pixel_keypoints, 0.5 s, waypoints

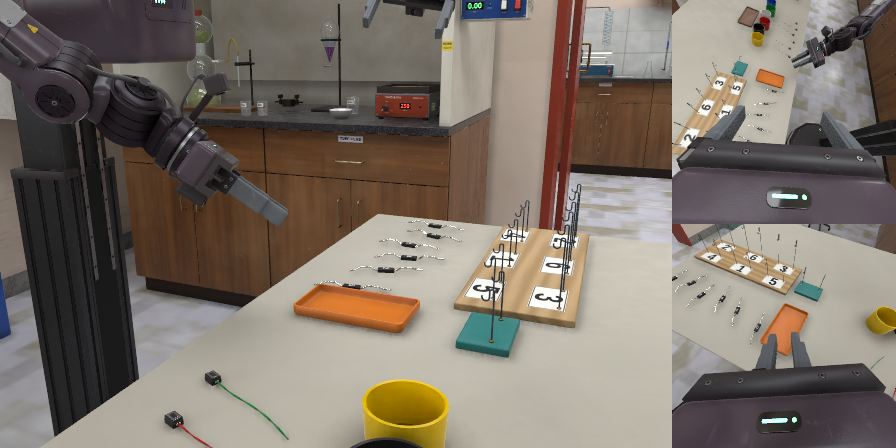R -73 -13 735, 81 57 15, 8 14 -99, 20. L 110 -327 982, -31 81 -49, -95 -22 23, 110. Camera 319, -1 -96 -28

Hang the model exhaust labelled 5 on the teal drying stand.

R425441658491521620481534630 L583140501528192501604210501
